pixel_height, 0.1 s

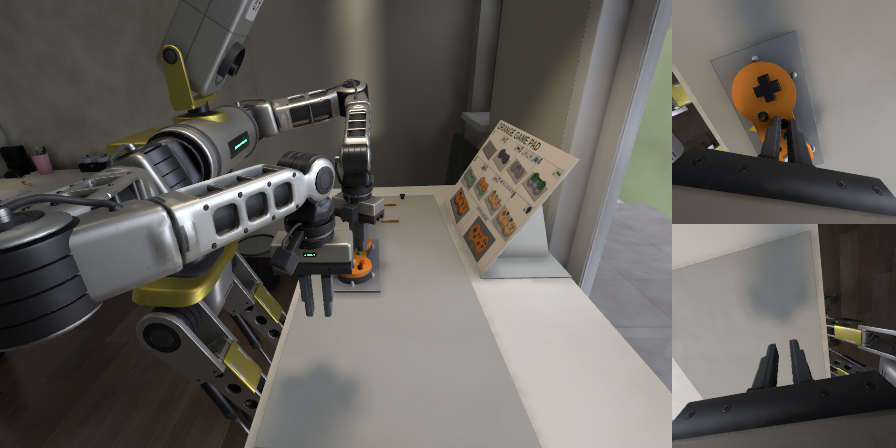R -49 348 440, 0 100 0, -100 0 9, 17. L 29 413 746, 0 100 0, 82 0 -58, 11. Base. Camera 470, -3 43 90, 100 7 0

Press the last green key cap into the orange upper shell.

R318306122 L359243057500500500515 B500500500
